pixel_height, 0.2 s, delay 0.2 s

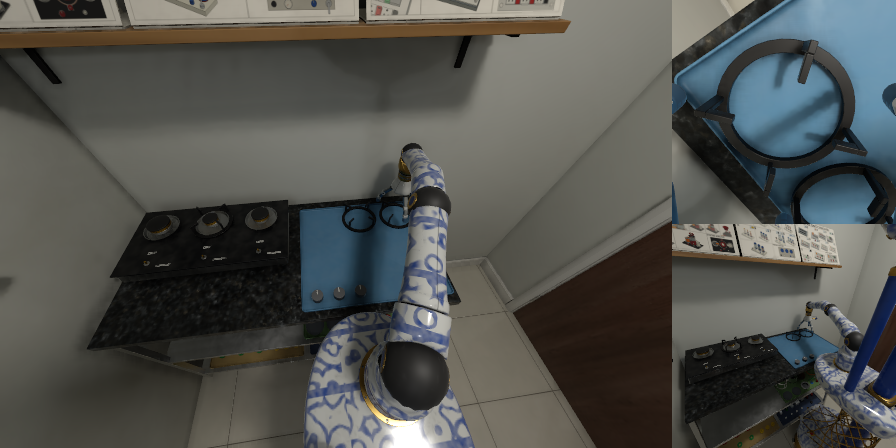R 270 689 697, 2 100 0, -80 1 -61, 142, tips 0 -88 143, 76 44 143, -76 44 143. Base. Camera 761, 0 76 65, 100 0 0

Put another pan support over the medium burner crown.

R397206064500500500500t500500500i500500500m500500500 B500500500
